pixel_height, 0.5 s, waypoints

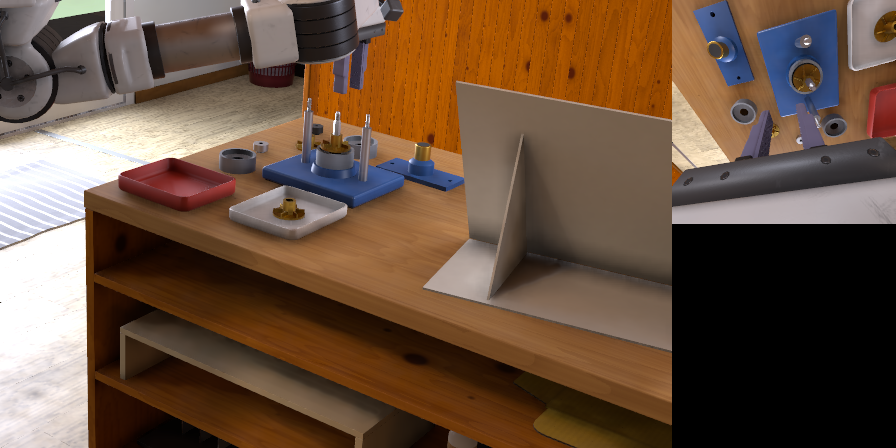R 52 455 1706, 0 100 0, -60 0 -80, 32. Base. Camera 608, 3 38 93, 100 -7 0

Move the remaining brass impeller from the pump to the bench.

R339090152499500501500 B500500500
